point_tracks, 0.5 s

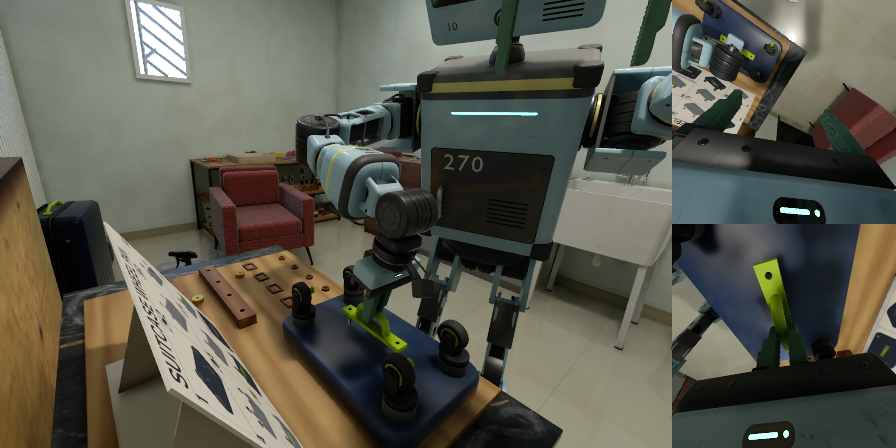R 66 161 568, -19 85 49, -79 17 -59, 12. L 244 -178 331, -3 95 31, 83 20 -52, 110. Base. Camera 439, 3 -95 -31
0: (389.2, 258.8, 0.509)
1: (377.6, 308.3, 0.578)
2: (364.8, 314.2, 0.559)
10: (597.3, -86.6, 0.294)
11: (647.4, 49.7, 0.297)
12: (497.2, 60.2, 0.365)
base: (0.000, 0.000, 0.000)

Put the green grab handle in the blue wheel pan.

0: (389.3, 261.5, 0.512)
1: (375.4, 311.6, 0.577)
2: (367.5, 315.3, 0.565)
10: (597.8, -86.6, 0.294)
11: (647.8, 49.7, 0.297)
12: (497.5, 60.2, 0.365)
